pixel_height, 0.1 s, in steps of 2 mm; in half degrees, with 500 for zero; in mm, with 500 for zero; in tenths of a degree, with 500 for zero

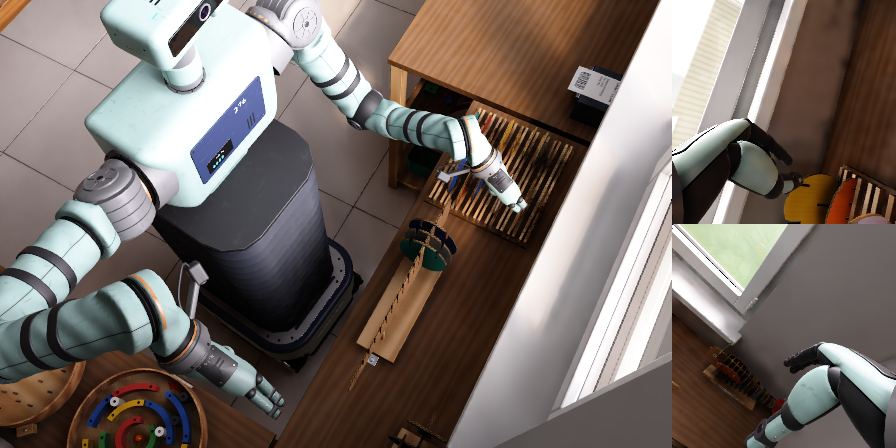R -168 813 141, 0 100 0, 82 0 -58, 81, tips 13 -10 103, 18 89 104, 3 90 105. L 285 1183 559, 37 93 8, -58 17 80, 5, tips 13 -27 104, 13 -52 105, 5 -37 62. Base. Camera 2091, -6 91 41, 100 7 0

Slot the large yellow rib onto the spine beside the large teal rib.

R246382639500500500500 L523201451497483499501i500500500m500500499 B500500500
